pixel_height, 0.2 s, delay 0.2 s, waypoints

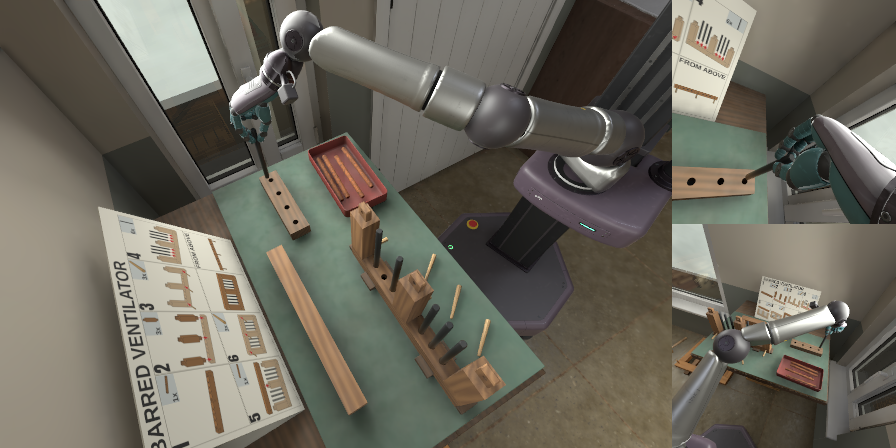R -206 506 545, -9 100 0, -99 -9 -7, 2, tips 16 40 124, 22 57 123, 4 57 122, -10 40 66, -21 39 59. Base. Camera 707, -5 85 53, 100 6 0

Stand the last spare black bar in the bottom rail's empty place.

R270148224500489500498t499509497i499495498m501495498r500500501l500500500 B500500500
